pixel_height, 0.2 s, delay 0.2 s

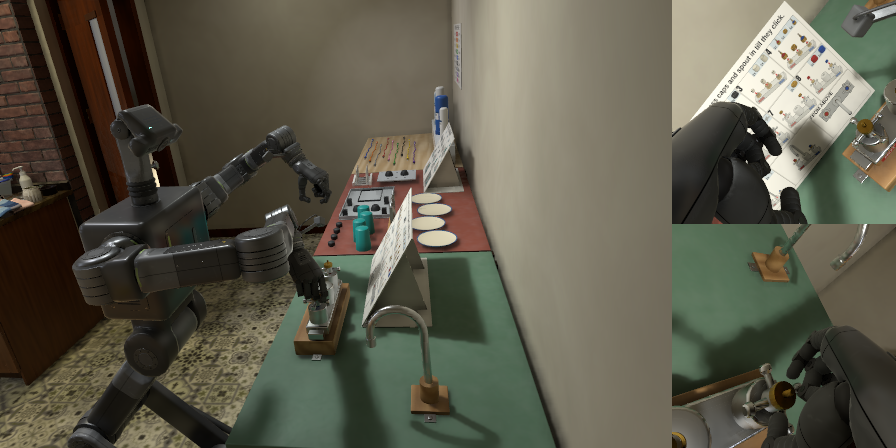R -121 615 1052, 0 100 0, 52 0 -85, 21, tips 16 22 106, 17 72 108, 6 44 74, -10 40 65, -22 39 59. L -111 455 1344, 0 100 0, -87 0 49, 19, tips 17 -23 107, 17 -71 108, 7 -43 74, -10 -40 66, -21 -39 60. Base. Camera 747, -4 36 93, 99 11 0

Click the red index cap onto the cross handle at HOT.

R314294145500500500501t501499501i500501502m500500500r500500500l500500501 L315203292500500500499t500500500i500500500m500500499r500500499l500500500 B500500500
